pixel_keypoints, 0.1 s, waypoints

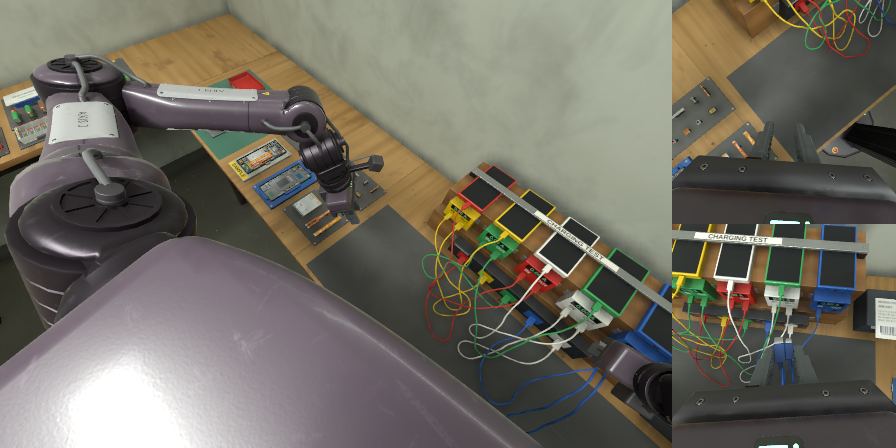R 461 227 481, 31 12 94, 78 54 -33, 27. L 44 -26 679, 34 51 79, -7 85 -52, 28. Base. Camera 1584, 0 -51 -86

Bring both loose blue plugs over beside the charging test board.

R827749496759690495784714500 L503436494518496495520471495 B499484491
